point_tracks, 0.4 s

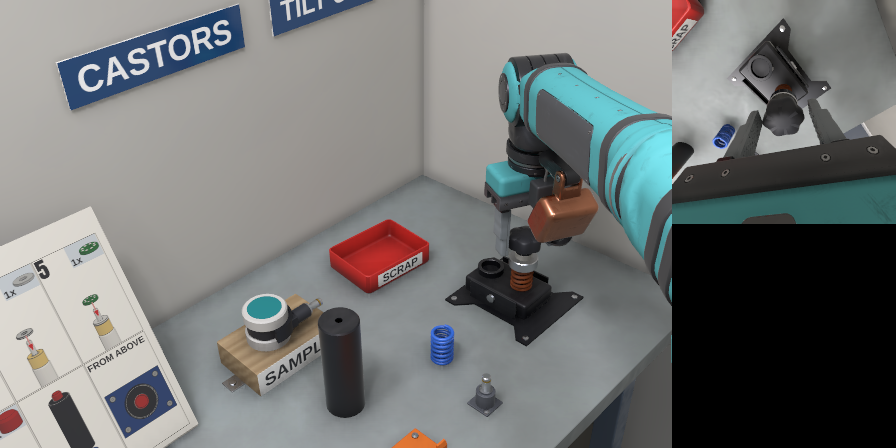R 262 23 1033, 7 83 55, 96 -20 19, 60. Camera 722, -7 -83 -56
0: (531.7, 163.3, 0.967)
1: (498.1, 245.2, 1.026)
2: (551.0, 233.5, 1.040)

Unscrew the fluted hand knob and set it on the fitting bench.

0: (531.6, 162.9, 0.967)
1: (507.1, 242.9, 1.028)
2: (542.1, 235.1, 1.038)
